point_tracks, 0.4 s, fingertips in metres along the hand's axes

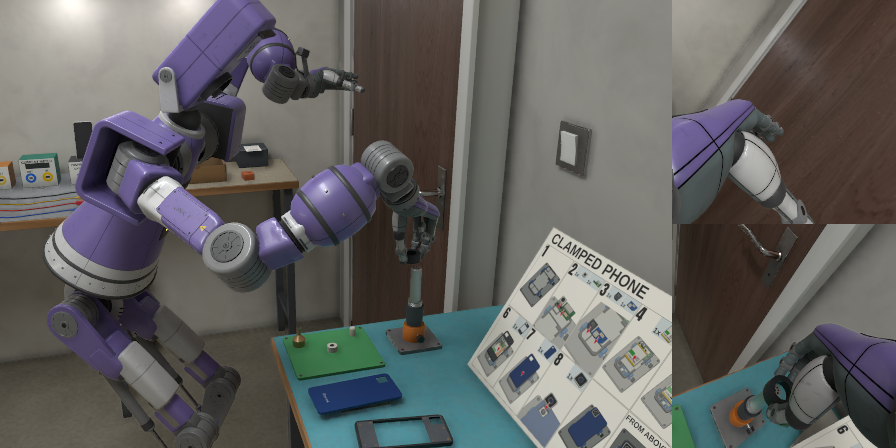R 143 55 1197, 0 94 35, 66 -27 70, 30, tips 15 23 124, 24 69 125, 6 68 125, -10 43 55. L 52 -352 1577, 97 15 20, 12 44 -89, 96, tips 15 12 123, 21 -106 124, 4 -106 125, -13 -107 122. Base. Camera 664, 0 -94 -35
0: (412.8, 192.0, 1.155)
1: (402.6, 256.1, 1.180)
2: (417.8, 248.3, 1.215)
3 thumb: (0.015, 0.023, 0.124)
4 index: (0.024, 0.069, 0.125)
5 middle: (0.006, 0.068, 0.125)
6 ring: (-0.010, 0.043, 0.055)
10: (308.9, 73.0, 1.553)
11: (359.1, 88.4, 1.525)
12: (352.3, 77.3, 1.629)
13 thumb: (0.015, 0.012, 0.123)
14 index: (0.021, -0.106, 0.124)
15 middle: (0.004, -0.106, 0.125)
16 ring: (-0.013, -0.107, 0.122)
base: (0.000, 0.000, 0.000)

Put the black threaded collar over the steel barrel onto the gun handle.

0: (418.3, 199.2, 1.170)
1: (411.1, 261.4, 1.199)
2: (421.0, 255.6, 1.225)
3 thumb: (0.016, 0.038, 0.121)
4 index: (0.023, 0.062, 0.123)
5 middle: (0.006, 0.061, 0.123)
6 ring: (-0.010, 0.042, 0.056)
10: (308.8, 72.9, 1.553)
11: (359.0, 88.4, 1.525)
12: (352.3, 77.3, 1.628)
